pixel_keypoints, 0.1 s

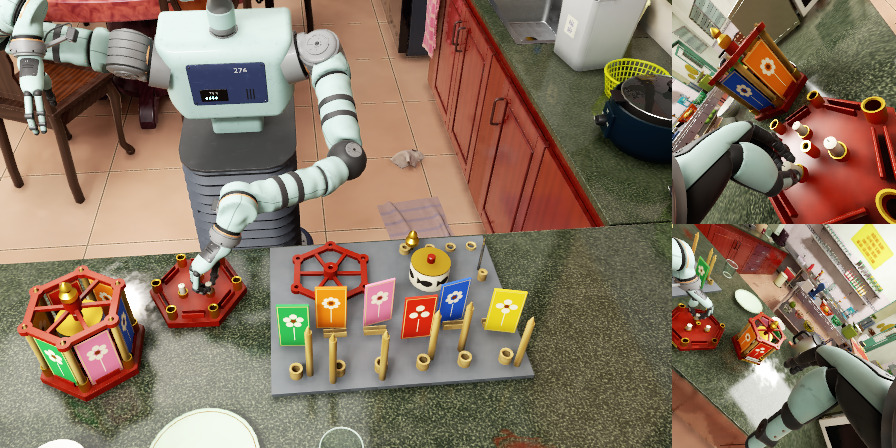R -582 -219 1237, 0 73 68, 8 68 -73, 81, tips 13 -10 103, 18 89 104, 3 90 105. L -272 128 1311, -1 71 71, 67 -52 53, 7, tips 13 -31 104, 19 -50 104, 3 -50 101. Base. Camera 1036, 0 -73 -68

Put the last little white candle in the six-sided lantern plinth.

R192256500219317500206358500 L365531500t500501500i500499500m500499500 B500500500
